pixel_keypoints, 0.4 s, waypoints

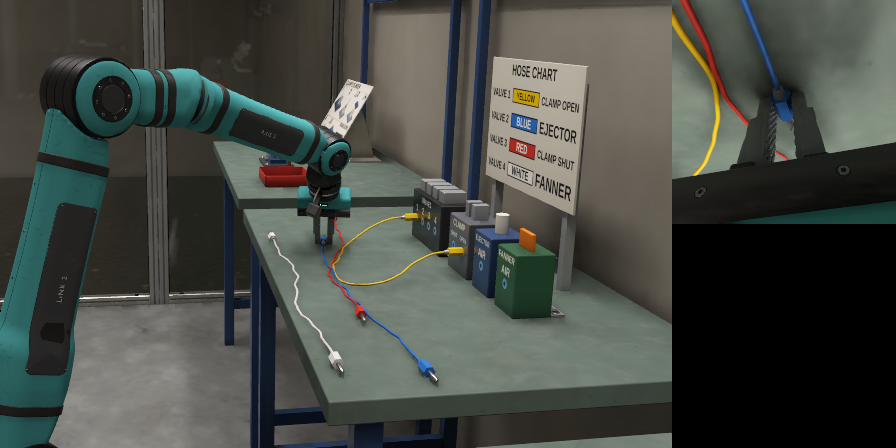R -27 29 1836, -2 79 61, -100 -3 1, 16. Camera 463, 3 -97 -23

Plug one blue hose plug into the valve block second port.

R487408496501478492493476496
